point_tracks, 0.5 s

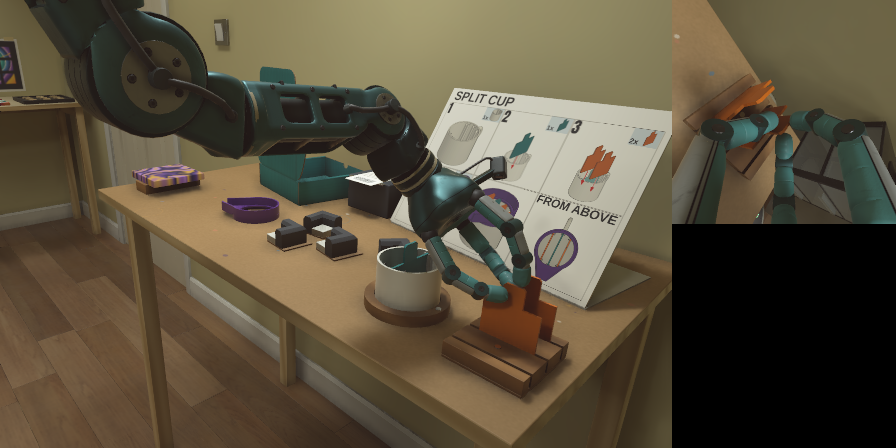R 194 66 552, 54 77 -35, -42 -11 -90, 15, tips 0 -16 152, 14 8 152, -14 8 152. Base. Camera 341, 2 -94 -34
0: (440.9, 201.3, 0.593)
1: (508.2, 281.2, 0.567)
2: (505.1, 281.1, 0.536)
3: (0.000, -0.016, 0.152)
4: (0.014, 0.008, 0.152)
5: (-0.014, 0.008, 0.152)
base: (0.000, 0.000, 0.000)

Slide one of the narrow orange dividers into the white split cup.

0: (440.9, 201.5, 0.593)
1: (507.9, 281.4, 0.563)
2: (505.5, 281.3, 0.539)
3: (0.000, -0.010, 0.152)
5: (-0.009, 0.005, 0.152)
